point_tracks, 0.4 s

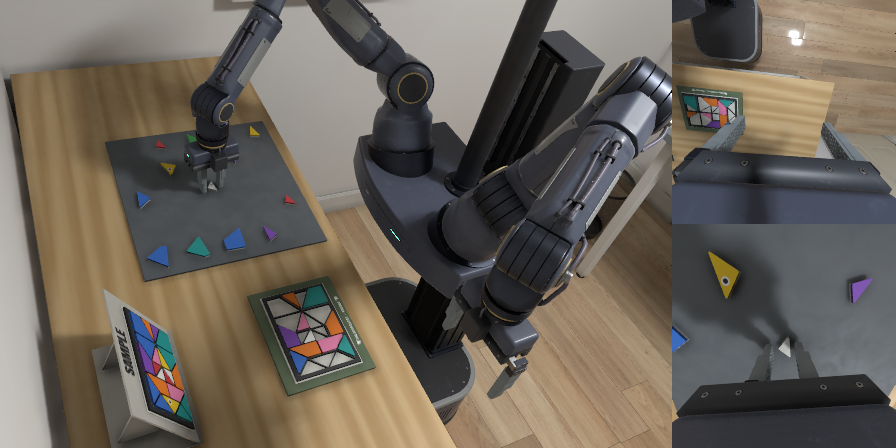R -286 -92 1391, -16 68 72, 81 -32 49, 30. L 200 191 884, -16 68 71, 42 70 -57, 110. Base. Camera 1000, 16 -68 -71
0: (211.1, 142.4, 1.305)
1: (200.3, 186.1, 1.379)
2: (220.2, 179.8, 1.403)
10: (501.3, 305.9, 0.798)
11: (497.6, 392.3, 0.846)
12: (448.2, 318.7, 0.921)
base: (0.000, 0.000, 0.000)

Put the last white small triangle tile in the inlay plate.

0: (211.1, 143.3, 1.307)
1: (200.3, 186.9, 1.381)
2: (220.2, 180.6, 1.405)
10: (501.3, 305.8, 0.798)
11: (497.6, 392.2, 0.847)
12: (448.2, 318.5, 0.921)
base: (0.000, 0.000, 0.001)
